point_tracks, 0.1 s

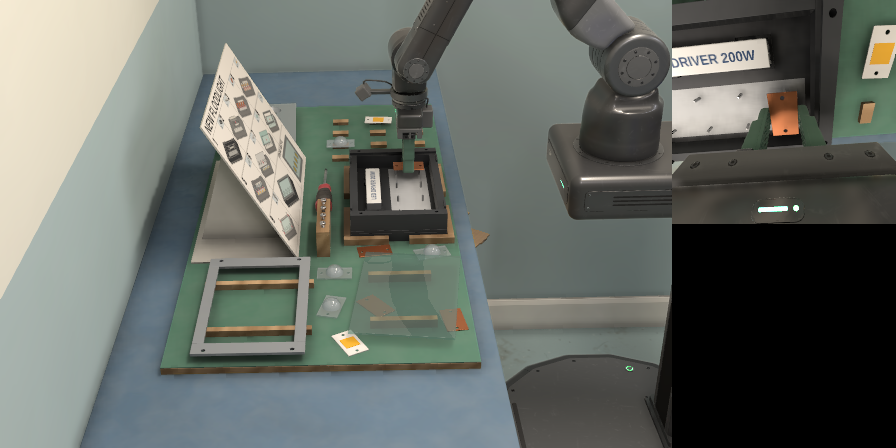R 139 -121 1992, 2 87 49, 1 -49 87, 33. Base. Camera 932, -3 -87 -49
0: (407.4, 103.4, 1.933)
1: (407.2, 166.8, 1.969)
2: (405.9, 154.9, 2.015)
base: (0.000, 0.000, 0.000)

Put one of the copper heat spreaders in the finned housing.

0: (407.1, 103.9, 1.934)
1: (407.1, 166.7, 1.972)
2: (405.9, 156.0, 2.014)
